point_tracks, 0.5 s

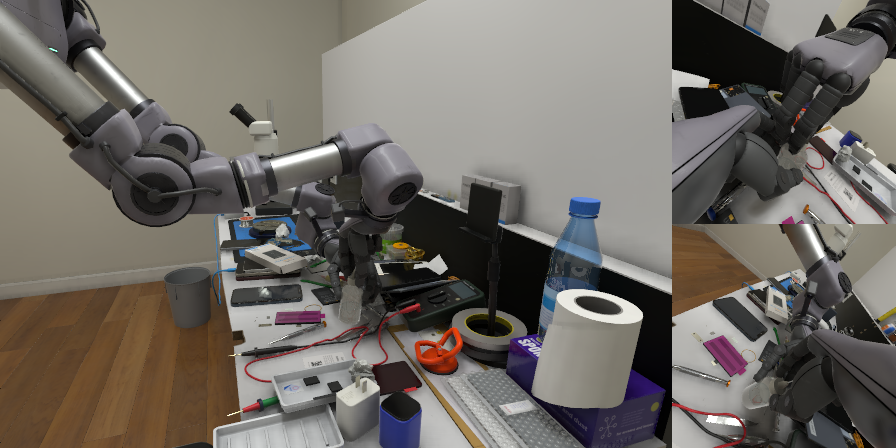R 34 94 715, 1 96 28, -32 -26 91, 21, tips 15 27 124, 22 65 126, 5 60 124, -12 43 56, -28 40 51. L 29 133 732, -11 72 -69, -99 -2 14, 31, tips 21 -25 124, 23 -72 126, 5 -69 126, -12 -43 56, -28 -40 50. Base. Camera 378, -1 -96 -28
0: (354.3, 210.7, 0.682)
1: (358.0, 279.1, 0.696)
2: (349.8, 270.6, 0.734)
3: (0.015, 0.027, 0.124)
4: (0.022, 0.065, 0.126)
5: (0.005, 0.060, 0.124)
6: (-0.012, 0.043, 0.056)
7: (-0.028, 0.040, 0.051)
10: (355.7, 245.7, 0.815)
11: (337.3, 293.8, 0.736)
12: (364.3, 295.1, 0.729)
13: (0.021, -0.025, 0.124)
14: (0.023, -0.072, 0.126)
15: (0.005, -0.069, 0.126)
16: (-0.012, -0.043, 0.056)
17: (-0.028, -0.040, 0.050)
base: (0.000, 0.000, 0.000)

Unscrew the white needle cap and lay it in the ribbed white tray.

0: (353.4, 212.1, 0.681)
1: (348.9, 281.7, 0.692)
2: (356.6, 270.6, 0.738)
3: (0.015, 0.024, 0.124)
4: (0.023, 0.070, 0.126)
5: (0.005, 0.070, 0.125)
6: (-0.012, 0.040, 0.065)
7: (-0.027, 0.038, 0.059)
10: (353.6, 249.8, 0.817)
11: (338.6, 298.4, 0.738)
12: (357.5, 299.6, 0.733)
13: (0.021, -0.070, 0.102)
14: (0.020, -0.043, 0.116)
15: (0.005, -0.044, 0.115)
17: (-0.027, -0.039, 0.051)
